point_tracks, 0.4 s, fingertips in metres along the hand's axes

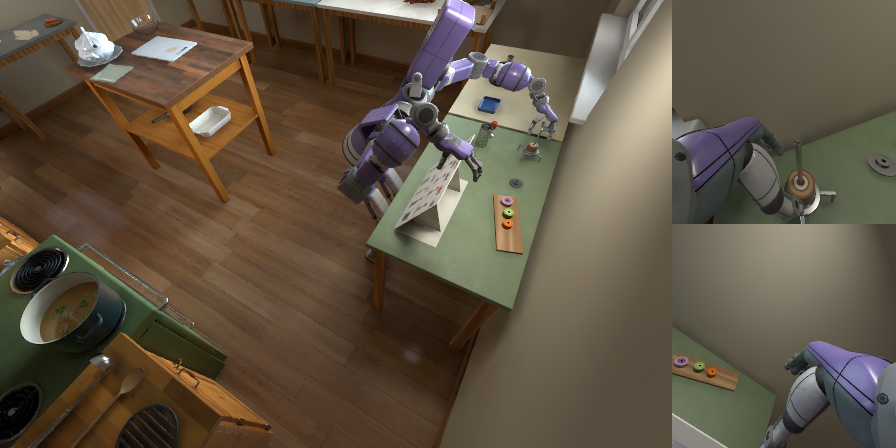R 388 -172 992, 23 64 73, 83 27 -49, 96, tips 15 -12 123, 21 106 124, 4 106 125, -13 107 122. L 958 -418 1473, -17 83 53, -82 -42 39, 44, tips 15 -7 124, 15 -88 126, 6 -44 74, -10 -40 66. Base. Camera 1119, -8 -58 -81
0: (459.6, 136.9, 0.904)
1: (439.1, 165.5, 1.021)
2: (476.5, 172.1, 0.964)
3 thumb: (0.015, -0.012, 0.123)
4 index: (0.021, 0.106, 0.124)
5 middle: (0.004, 0.106, 0.125)
6 ring: (-0.013, 0.107, 0.122)
10: (552.1, 108.2, 1.409)
11: (531.1, 132.2, 1.486)
12: (545.7, 136.4, 1.461)
13 thumb: (0.015, -0.007, 0.124)
14 index: (0.015, -0.088, 0.126)
15 middle: (0.006, -0.044, 0.074)
16 ring: (-0.010, -0.040, 0.066)
base: (0.000, 0.000, 0.000)

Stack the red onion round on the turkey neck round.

0: (459.6, 137.0, 0.904)
1: (439.1, 165.5, 1.021)
2: (476.5, 172.2, 0.963)
10: (554.2, 106.7, 1.339)
11: (531.8, 131.8, 1.417)
12: (547.2, 136.4, 1.391)
13 thumb: (0.015, -0.006, 0.124)
16 ring: (-0.010, -0.040, 0.065)
